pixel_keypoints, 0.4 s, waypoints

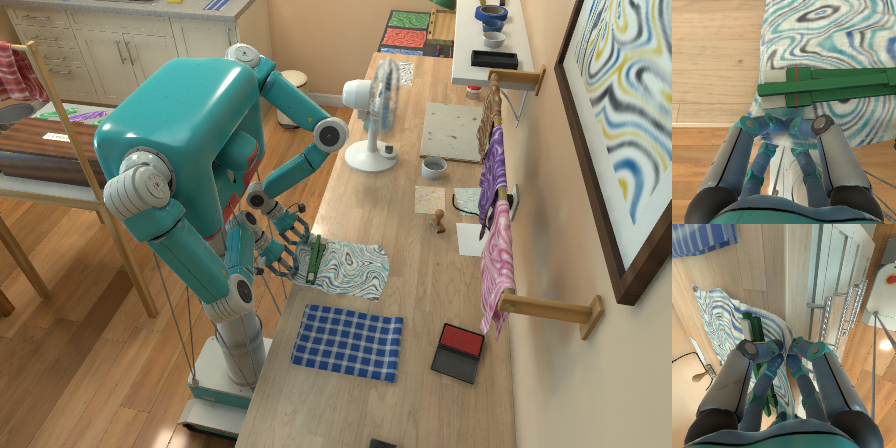R -130 141 1434, 63 64 44, -38 -24 89, 6, tips 0 -10 123, 9 0 123, 0 10 124, -10 0 124. L -101 52 1535, 62 65 44, 39 23 -89, 4, tips 0 8 121, 8 0 120, 0 -9 120, -7 0 120. Base. Camera 2011, -1 -73 -69

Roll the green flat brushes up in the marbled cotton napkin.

R429530498456569502455566496t500508500i491500502m500490502r510500502 L443485498468523502466521496t500493497i489500494m500510495r511500494 B500500500
